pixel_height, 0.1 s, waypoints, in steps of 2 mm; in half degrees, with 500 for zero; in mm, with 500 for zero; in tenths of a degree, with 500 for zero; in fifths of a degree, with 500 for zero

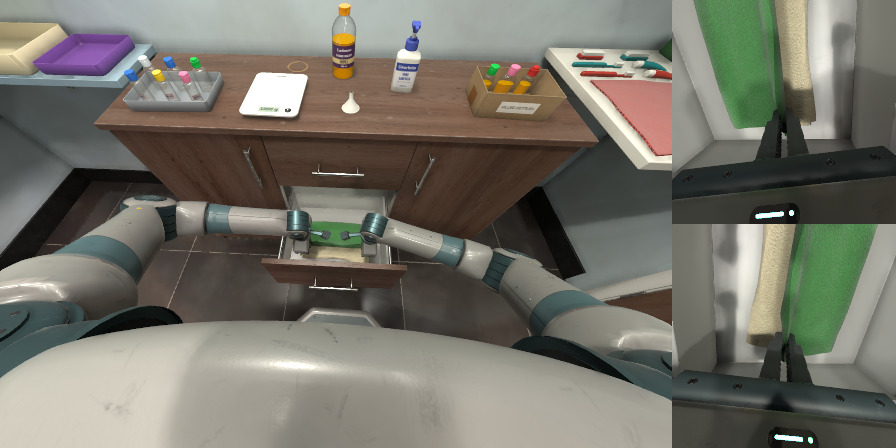R 113 820 368, 1 98 21, 5 -21 98, 9. L -111 820 380, 1 98 21, -5 21 -98, 9. Base. Head 4 60. Camera 1210, 0 87 50, 100 0 0

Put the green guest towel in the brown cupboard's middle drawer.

R363246194498500500497 L307243194498500500498 B500500499 E500499
